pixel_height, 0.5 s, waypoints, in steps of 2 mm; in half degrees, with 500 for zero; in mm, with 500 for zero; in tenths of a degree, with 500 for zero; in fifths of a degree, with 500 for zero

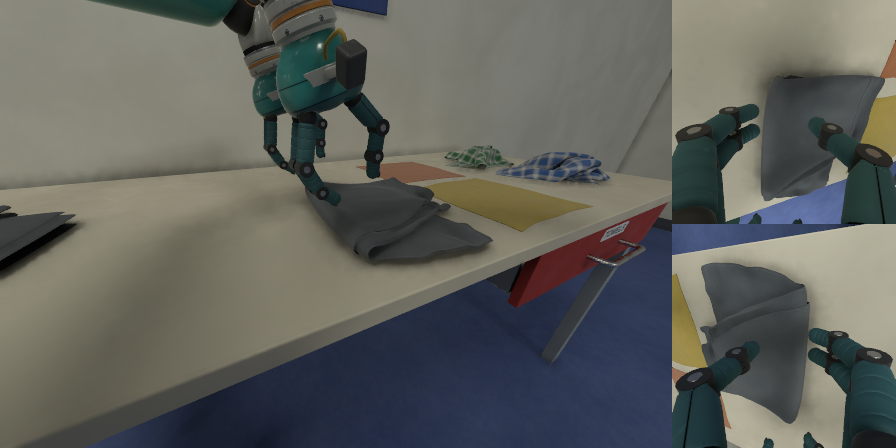R 19 74 285, 31 94 16, -84 34 -41, 50, tips 0 -34 145, 12 33 147, -12 33 147. L -62 75 458, 31 94 16, 84 -35 41, 50, tips 0 34 145, 12 -33 147, -12 -33 147. Base. Head 0 26. Camera 973, 0 44 90, 100 0 0

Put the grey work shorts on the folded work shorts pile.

R352228413495503511500t500500500i500500500m500500500 L310192412495502511501t500500500i500500500m500500500 B500500500
